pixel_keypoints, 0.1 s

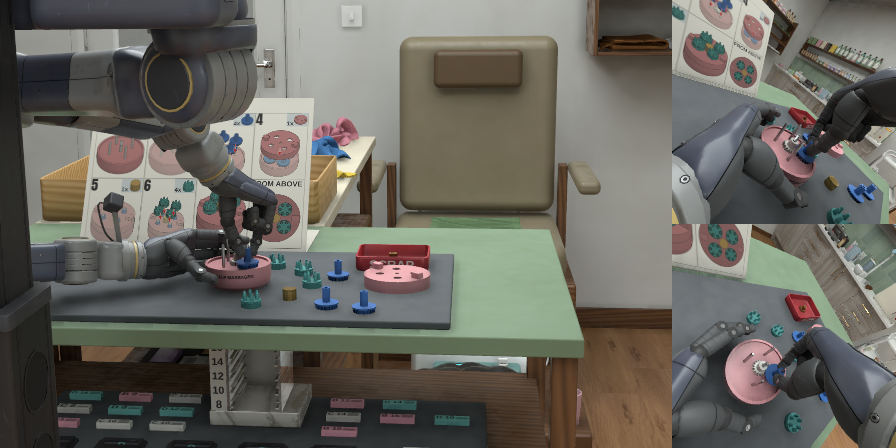R -137 38 1733, 2 97 23, 81 -15 56, 0, tips 15 35 124, 16 57 125, 7 45 63, -10 42 56, -22 42 51. L -167 58 1760, 94 29 -17, -27 38 -88, 96, tips 15 21 118, 21 -115 119, 4 -115 120, -12 -116 116, -28 -111 97. Base. Camera 485, -1 -98 -22

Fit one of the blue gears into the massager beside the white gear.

R408423500407537501416536499t501508498i501491497m500500500r500500500l501500500 L324521500t500500500i500500500m500500500r500500500l500499499 B500500500
